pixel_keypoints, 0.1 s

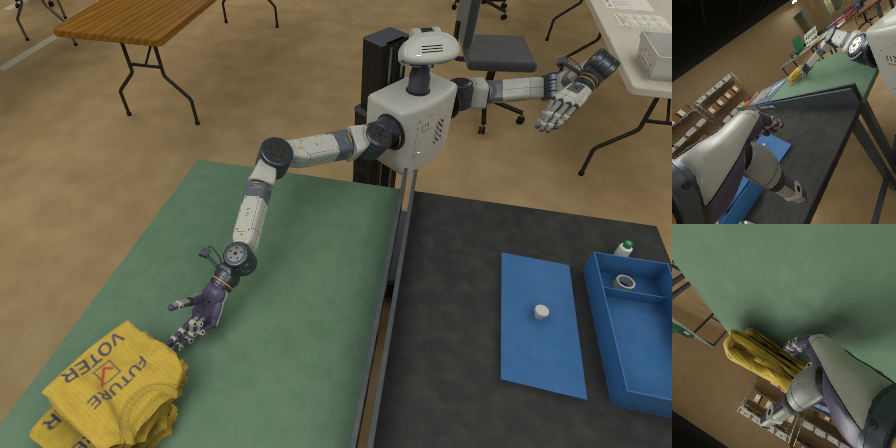R -377 237 1007, -54 33 -77, -17 86 49, 96, tips 15 -12 123, 24 106 124, 6 107 125, -10 40 66, -21 39 60. L 629 -292 1293, -29 83 48, 72 -15 68, 96, tips 15 12 123, 21 -105 124, 4 -106 125, -13 -107 122, -27 -101 104. Camera 1769, 0 -70 -71

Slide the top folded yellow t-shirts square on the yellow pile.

R377612507340613507337672500t500501501i500501500m500500500r500500500l500500500 L731293500t500500500i500500500m500500500r500500500l499497499
